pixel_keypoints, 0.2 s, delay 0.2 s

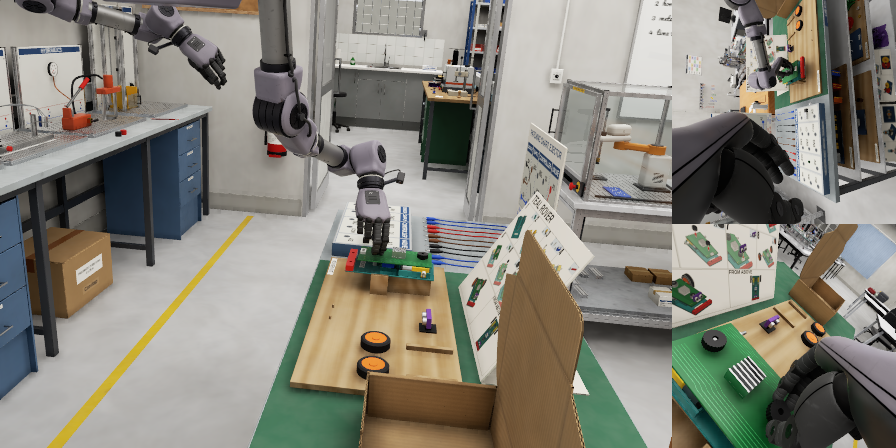R 98 55 1405, -5 95 32, 12 32 -94, 18, tips 15 29 124, 22 63 125, 5 62 125, -12 43 56, -28 40 51. L -349 -409 1703, 33 58 74, -71 -36 60, 24, tips 15 -27 124, 22 -66 125, 5 -67 125, -11 -40 66, -27 -38 59. Base. Camera 597, 6 -95 -31

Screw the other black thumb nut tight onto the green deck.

R545460501542530495538534505t501506498i500496499m500498499r500500500l500500500 L358238500374284502385290499t500500500i500500500m500499500r500500500l500500500 B500500500
